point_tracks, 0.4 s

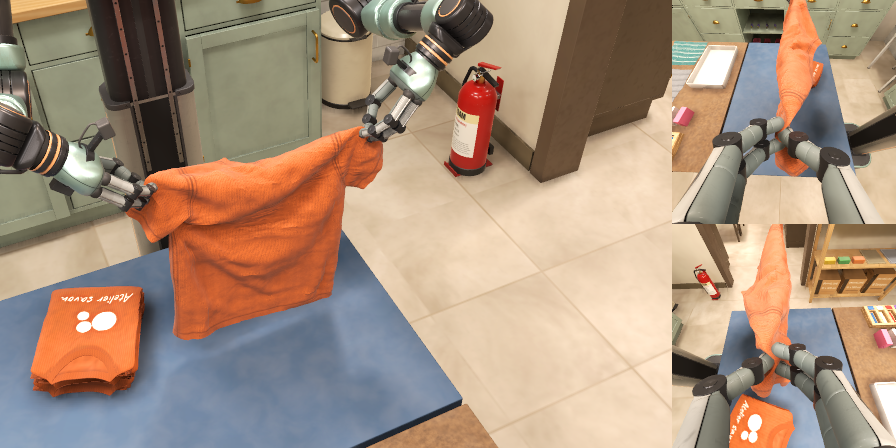R -286 -45 1149, 65 31 69, 44 59 -68, 0, tips 0 -18 143, 12 -5 144, -12 -4 144. L 54 -157 1271, -64 73 23, -44 -59 68, 0, tips 0 2 145, 12 -8 147, -12 -5 146. Base. Camera 1162, 1 -73 -68
0: (73.9, 164.1, 1.066)
1: (143.0, 189.5, 1.155)
2: (146.6, 197.0, 1.142)
3: (0.000, -0.018, 0.143)
4: (0.012, -0.005, 0.144)
5: (-0.012, -0.004, 0.144)
10: (415.6, 72.7, 1.244)
11: (364.9, 125.8, 1.278)
12: (370.6, 131.9, 1.264)
13: (0.000, 0.002, 0.145)
14: (0.012, -0.008, 0.147)
15: (-0.012, -0.005, 0.146)
base: (0.000, 0.000, 0.000)

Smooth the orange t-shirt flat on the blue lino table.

0: (76.3, 167.4, 1.062)
1: (146.1, 194.4, 1.150)
2: (149.6, 201.5, 1.135)
3: (0.000, 0.004, 0.132)
4: (0.012, -0.020, 0.134)
5: (-0.012, -0.020, 0.134)
10: (418.2, 75.4, 1.240)
11: (368.6, 130.1, 1.272)
12: (374.3, 135.8, 1.258)
13: (0.000, -0.026, 0.126)
14: (0.012, 0.016, 0.134)
15: (-0.012, 0.016, 0.134)
